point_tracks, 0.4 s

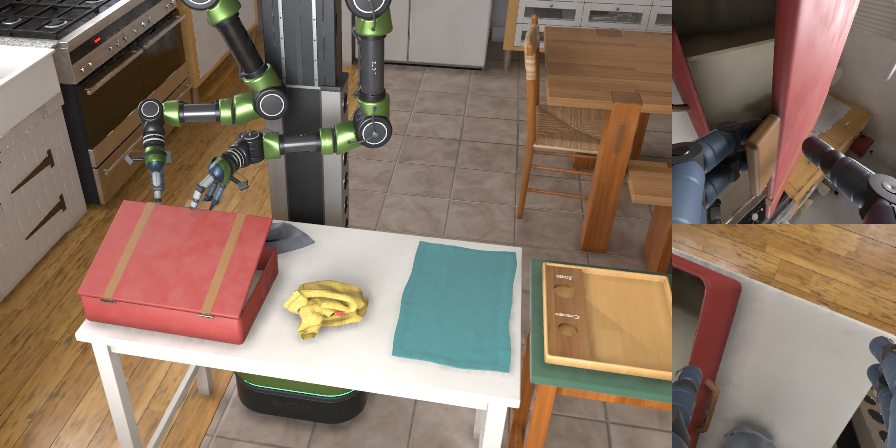R -517 -82 2093, -2 91 41, -23 -41 88, 126, tips 0 -75 146, 12 74 147, -12 74 147. L -370 -46 1921, -55 83 -11, -16 -23 -96, 28, tips 0 23 145, 12 -22 147, -12 -22 146. Base. Camera 1232, -1 -83 -56
0: (154.1, 155.6, 2.044)
1: (157.7, 204.3, 2.028)
2: (157.2, 185.7, 2.158)
3: (0.000, -0.075, 0.146)
4: (0.012, 0.074, 0.147)
5: (-0.012, 0.074, 0.147)
10: (222.0, 168.8, 1.934)
11: (193.6, 203.3, 1.898)
12: (199.7, 207.9, 1.944)
13: (0.000, 0.023, 0.145)
14: (0.012, -0.022, 0.147)
15: (-0.012, -0.022, 0.146)
base: (0.000, 0.000, 0.000)

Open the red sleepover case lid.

0: (154.1, 155.7, 2.043)
1: (157.7, 204.4, 2.028)
2: (157.2, 185.7, 2.158)
10: (219.7, 163.4, 1.912)
11: (191.1, 198.5, 1.878)
12: (197.2, 202.9, 1.922)
13: (0.000, 0.023, 0.146)
14: (0.012, -0.022, 0.146)
15: (-0.012, -0.018, 0.145)
